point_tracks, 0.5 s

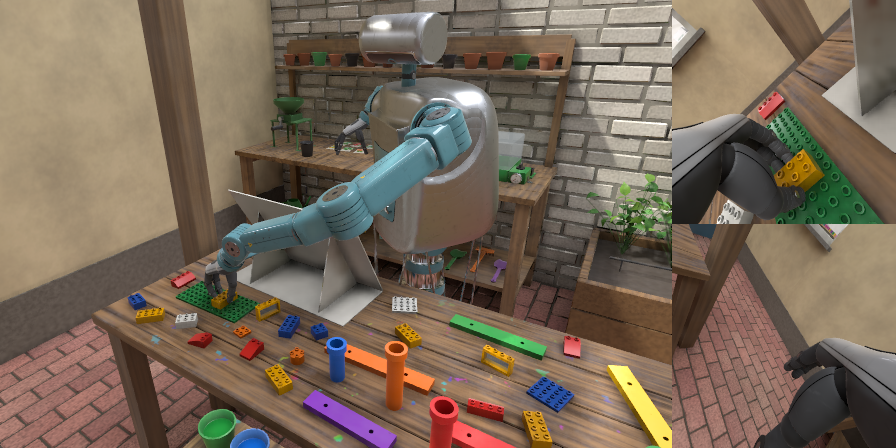R 65 -299 1798, 2 92 40, -100 -1 7, 96, tips 15 -12 123, 21 106 124, 4 106 125. L -296 191 1149, 1 91 41, 84 22 -50, 25, tips 15 -28 124, 24 -68 125, 6 -68 125. Base. Camera 654, -2 -92 -40
0: (350.6, 121.6, 1.750)
1: (364.8, 150.9, 1.794)
2: (336.8, 150.8, 1.802)
3: (0.015, -0.012, 0.123)
4: (0.021, 0.106, 0.124)
5: (0.004, 0.106, 0.125)
10: (217.6, 255.2, 1.099)
11: (229.3, 297.6, 1.137)
12: (217.3, 292.6, 1.160)
13: (0.015, -0.028, 0.124)
14: (0.024, -0.068, 0.125)
15: (0.006, -0.068, 0.125)
base: (0.000, 0.000, 0.000)

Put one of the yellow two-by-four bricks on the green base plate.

0: (350.6, 121.6, 1.750)
1: (364.7, 150.9, 1.794)
2: (336.7, 150.9, 1.802)
10: (218.9, 260.5, 1.105)
11: (228.5, 301.7, 1.146)
12: (220.5, 298.3, 1.162)
13: (0.020, -0.064, 0.107)
14: (0.022, -0.051, 0.119)
15: (0.005, -0.049, 0.117)
